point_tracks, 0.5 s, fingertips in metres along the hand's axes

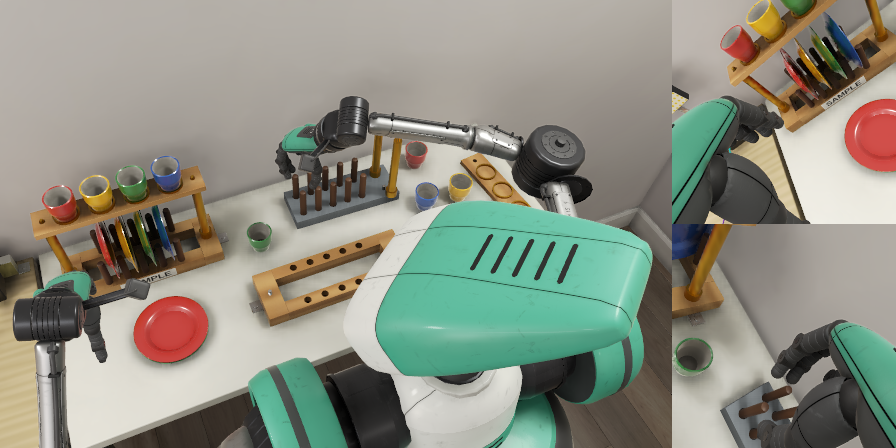R -68 -91 1230, -1 60 80, -81 -47 34, 40, tips 15 18 124, 24 71 125, 6 75 125, -10 40 66, -21 39 60. L -363 146 959, -2 60 80, 39 74 -55, 96, tips 15 12 123, 21 -106 124, 4 -106 125, -13 -107 122, -28 -104 102. Base. Camera 1946, 2 -60 -80
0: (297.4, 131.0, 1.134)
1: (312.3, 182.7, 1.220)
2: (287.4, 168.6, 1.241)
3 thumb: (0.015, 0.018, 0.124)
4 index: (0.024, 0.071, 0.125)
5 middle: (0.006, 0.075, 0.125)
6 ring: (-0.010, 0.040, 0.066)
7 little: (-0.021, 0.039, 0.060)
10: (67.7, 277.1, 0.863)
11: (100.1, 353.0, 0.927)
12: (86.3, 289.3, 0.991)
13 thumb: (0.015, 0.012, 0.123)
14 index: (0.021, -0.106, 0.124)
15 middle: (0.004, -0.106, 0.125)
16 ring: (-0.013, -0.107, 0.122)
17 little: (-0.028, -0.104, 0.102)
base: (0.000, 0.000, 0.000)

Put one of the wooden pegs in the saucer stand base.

0: (300.6, 144.2, 1.208)
1: (311.5, 188.5, 1.299)
2: (292.6, 182.2, 1.308)
3 thumb: (0.016, 0.032, 0.122)
4 index: (0.023, 0.064, 0.124)
5 middle: (0.006, 0.064, 0.123)
6 ring: (-0.010, 0.040, 0.065)
7 little: (-0.021, 0.039, 0.059)
10: (67.6, 276.9, 0.864)
11: (100.0, 352.9, 0.927)
12: (86.3, 289.2, 0.991)
